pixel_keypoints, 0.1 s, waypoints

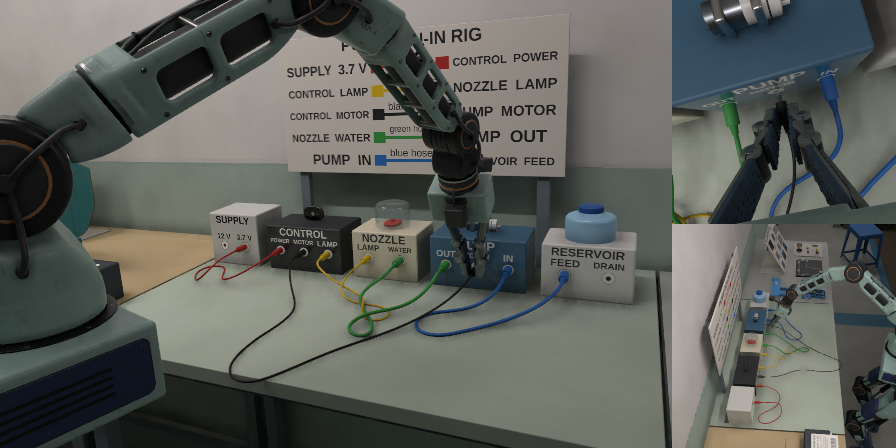R 246 73 1080, 25 77 59, 89 5 -45, 11. Base. Camera 416, -6 -97 -25

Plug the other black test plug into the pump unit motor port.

R629476520632552516643553521 B500500500
